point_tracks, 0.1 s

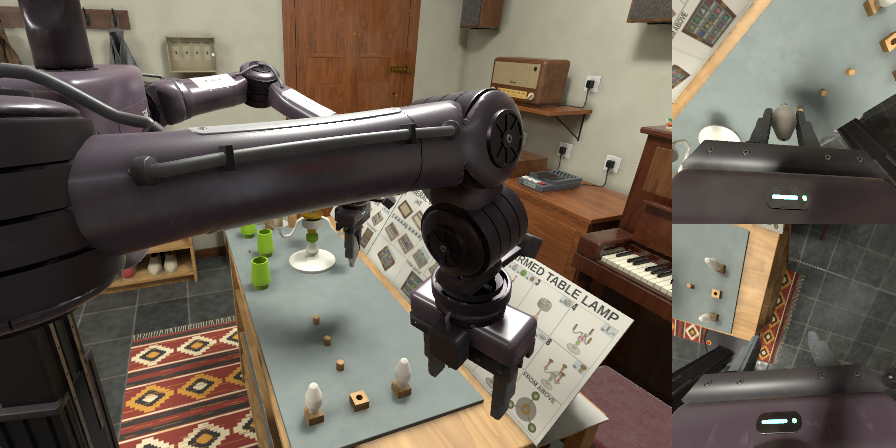R 144 176 453, 14 83 53, 67 31 -67, 68. L 43 66 1044, -1 91 41, -43 37 -82, 33. Base. Camera 714, 1 -91 -41
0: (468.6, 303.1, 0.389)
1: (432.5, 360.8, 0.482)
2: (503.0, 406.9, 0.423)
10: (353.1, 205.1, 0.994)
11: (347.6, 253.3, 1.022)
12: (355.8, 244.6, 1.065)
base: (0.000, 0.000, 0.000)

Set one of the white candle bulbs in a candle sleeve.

0: (468.5, 302.5, 0.389)
1: (432.5, 360.6, 0.483)
2: (503.1, 406.5, 0.423)
10: (352.3, 190.5, 1.029)
11: (349.5, 235.0, 1.070)
12: (352.6, 232.0, 1.087)
